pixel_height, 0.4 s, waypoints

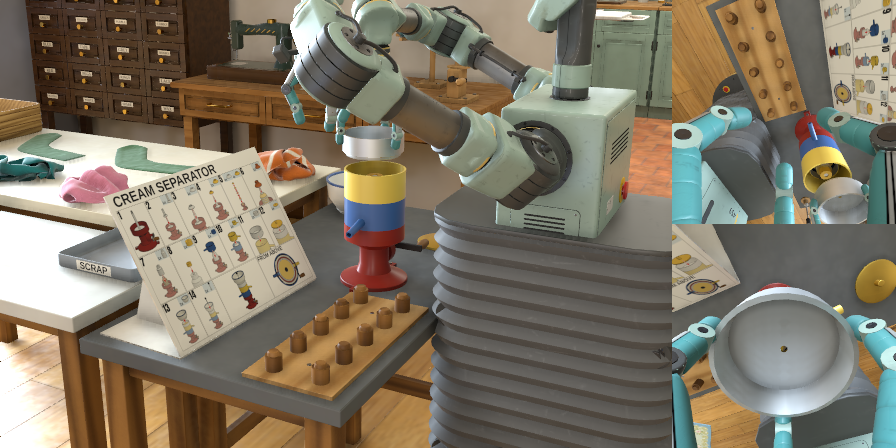R 75 386 1717, 0 100 1, 99 0 13, 116, tips 0 -67 148, 59 32 147, -56 32 147. L -21 294 1446, 0 100 0, -96 0 29, 67, tips 0 42 146, 36 -21 146, -36 -21 147. Base. Camera 675, 0 32 95, 100 0 0

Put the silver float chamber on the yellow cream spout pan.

R374140285499500500485t500520501i469482499m529485499 L323117382500500500501t500500500i500500500m500499500 B500500500
